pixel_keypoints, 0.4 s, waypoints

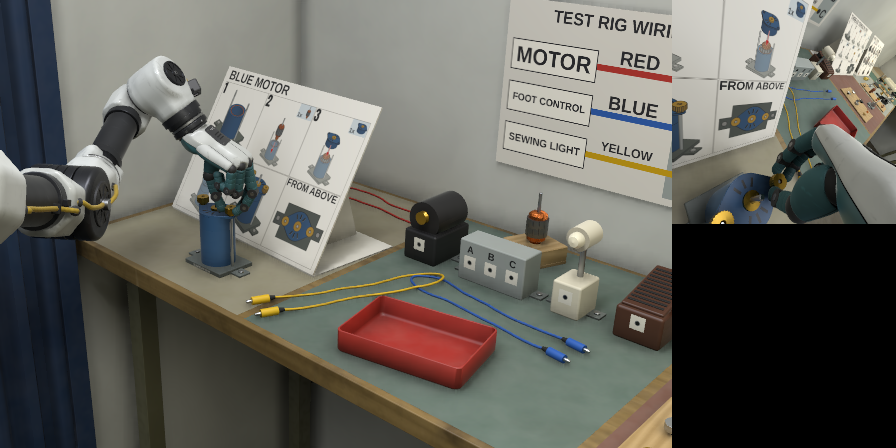R -173 -31 1396, -2 93 37, 98 9 -16, 12, tips 16 33 124, 24 60 125, 7 60 125, -9 40 62, -21 39 56. Base. Camera 1477, 2 -93 -38

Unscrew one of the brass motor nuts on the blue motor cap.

R392364500388472494399469505t500513496i499494498m500494498r500500497l500500498 B500500500
